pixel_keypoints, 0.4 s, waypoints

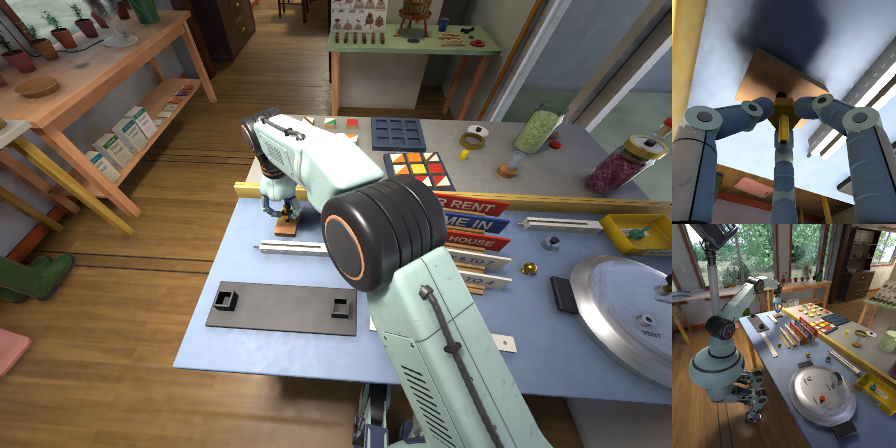R -141 -36 688, 0 58 81, -10 81 -58, 21, tips 0 -18 145, 16 9 145, -16 9 145. Base. Head 15 54. Camera 604, 0 -59 -81

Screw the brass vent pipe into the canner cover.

R494424352497473369493485379t500511495i486492492m514492493 B500500500
